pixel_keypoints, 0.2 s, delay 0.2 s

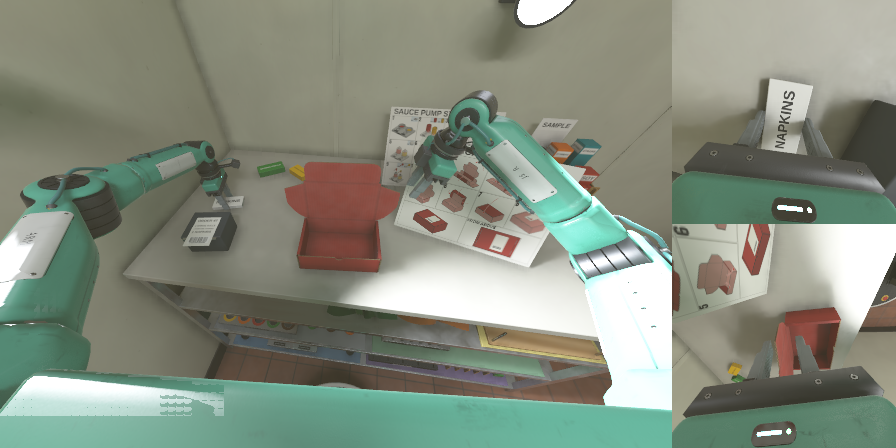R 205 -96 594, -27 55 79, -4 82 -58, 34. L -419 -89 866, 8 66 74, 12 74 -67, 55. Base. Head 3 47. Camera 599, 0 -67 -74

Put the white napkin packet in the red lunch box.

R605390499574432503577458496 L369403428384455439387439433 B500500500
